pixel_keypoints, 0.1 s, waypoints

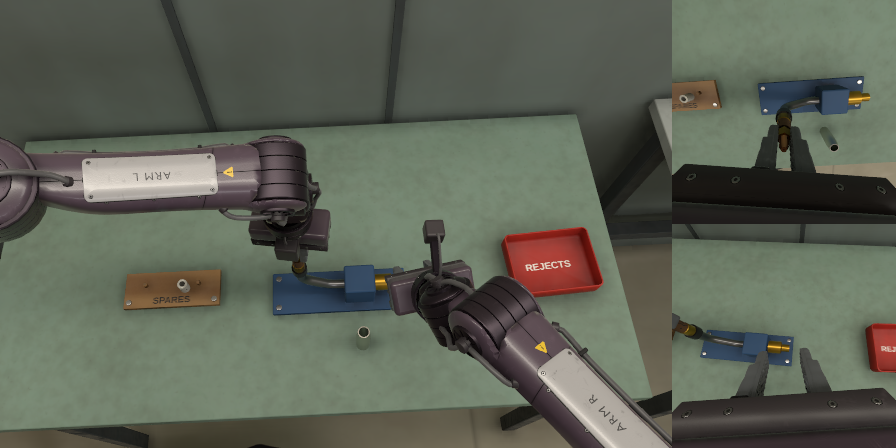R 118 72 889, -10 -15 98, 98 -21 7, 37. L -63 46 924, 2 43 90, 99 9 -7, 13. Base. Camera 1052, -2 -43 -90

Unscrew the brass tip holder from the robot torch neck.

R596599500558576500594564501 L453495500466540503453548497 B500500500
